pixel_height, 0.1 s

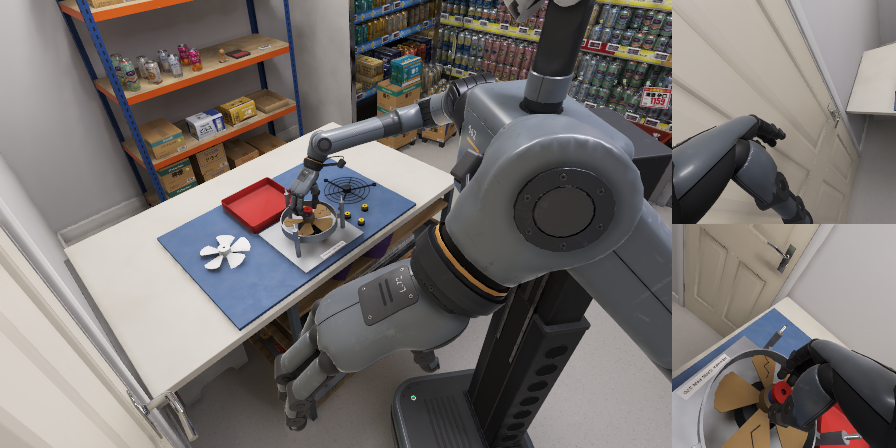R -135 817 1036, 2 100 0, -70 1 -72, 36, tips 16 20 124, 26 73 125, 6 73 124, -13 40 67. L 7 331 188, 0 100 0, 99 0 12, 96, tips 17 13 122, 29 -106 123, 6 -107 125, -18 -107 121. Base. Camera 946, -3 65 76, 100 5 0

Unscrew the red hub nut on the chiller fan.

R306209129500549501500t500499500i500500500m500499500r500500499 L361369615 B500500500
